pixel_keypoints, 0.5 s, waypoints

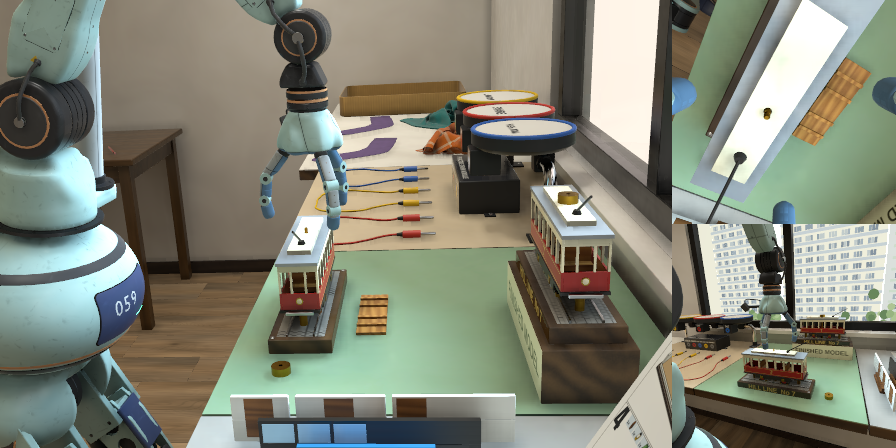R -33 -23 1112, 5 95 30, 99 -2 -11, 121, tips 0 -68 147, 60 34 147, -59 34 147. Base. Camera 478, -6 -95 -30

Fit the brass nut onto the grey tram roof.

R469326483439450479511445489t500512500i482490500m519489500
